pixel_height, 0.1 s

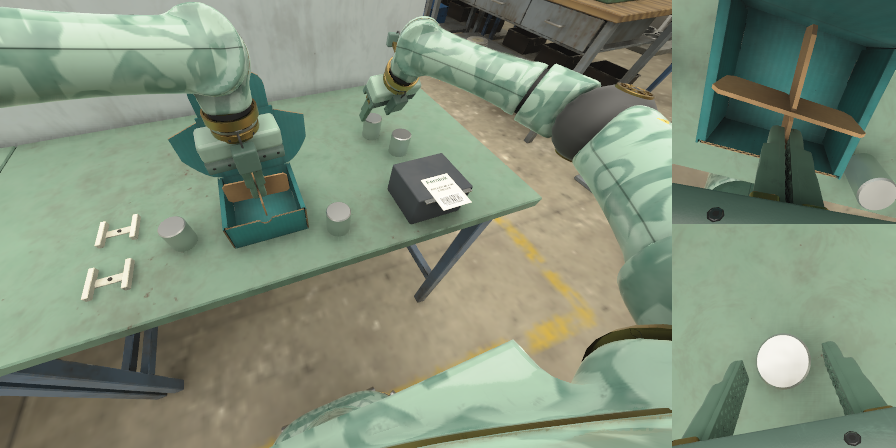R 102 350 605, -21 85 48, 92 0 40, 62. L -138 321 308, -1 100 1, 92 0 39, 2. Base. Head -20 54. Camera 422, 0 81 59, 100 0 0

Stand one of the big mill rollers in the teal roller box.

R374114061500500500500 L261199072501500500498 B500500500
